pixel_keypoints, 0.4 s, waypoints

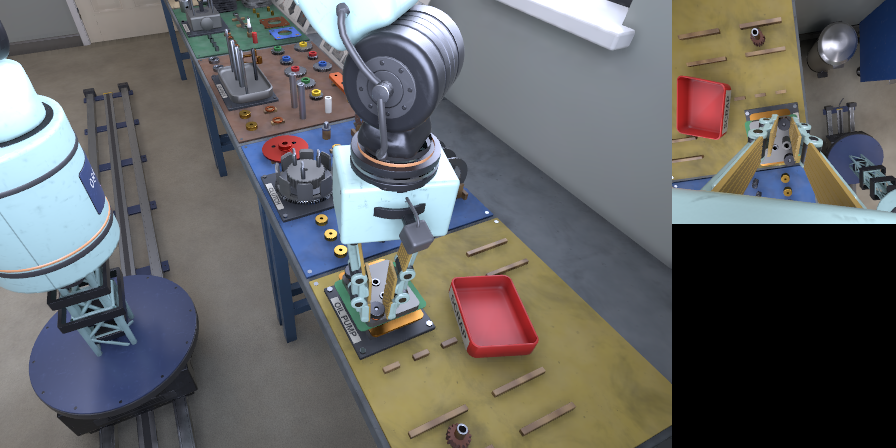R 58 110 603, 0 72 69, -99 8 -9, 24. Camera 584, 0 -72 -69

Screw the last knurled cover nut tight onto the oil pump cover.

R547527498552623484528605514
